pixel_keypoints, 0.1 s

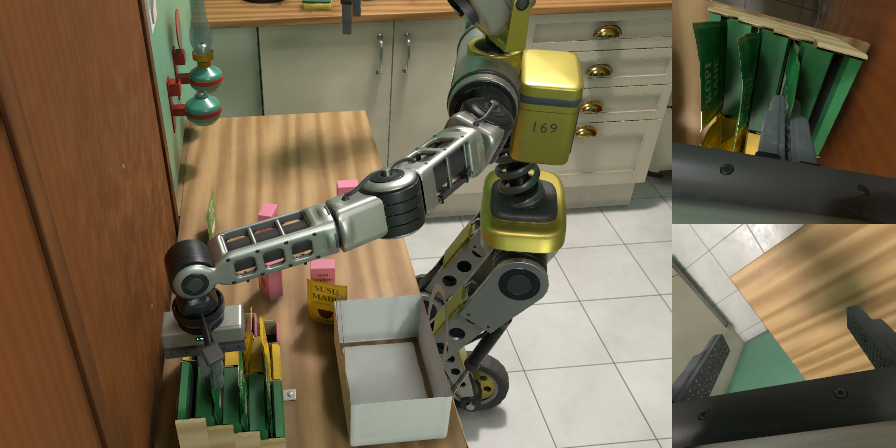R 38 -492 1762, 1 81 59, -21 58 -79, 110. L -178 226 1069, 5 80 59, -99 10 -6, 2. Base. Camera 949, 0 -81 -59

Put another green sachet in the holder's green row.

R515130500 L366640500363731499395726501 B500500500
